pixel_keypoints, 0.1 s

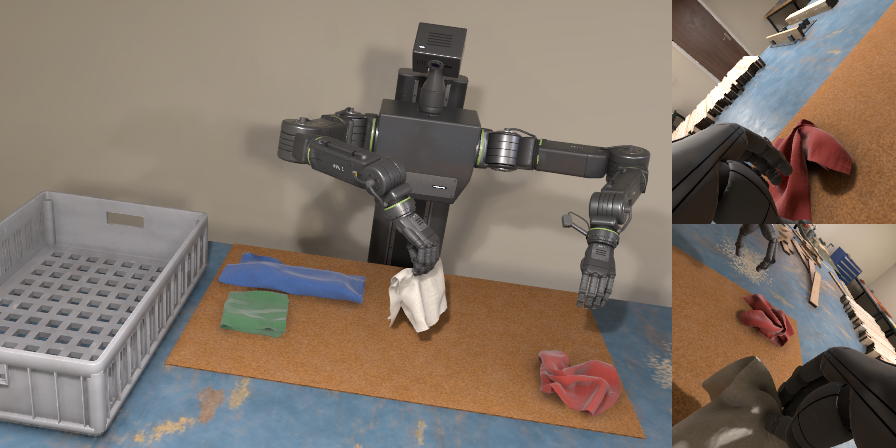R 170 89 1395, -8 91 40, 85 27 -46, 1, tips 15 36 103, 18 53 105, 5 45 107, -11 43 102, -24 45 91. L 518 154 1432, -14 93 34, 30 -29 91, 41, tips 13 -13 104, 18 -66 106, 3 -66 105, -11 -66 102, -23 -67 92. Base. Camera 807, 10 -90 -41

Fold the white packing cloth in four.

R573485490563564489569567490t501521489i499488496m499490495r500500500l500501500 L759530500743601498744615502t500500500i500500500m500500500r500500500l499500500
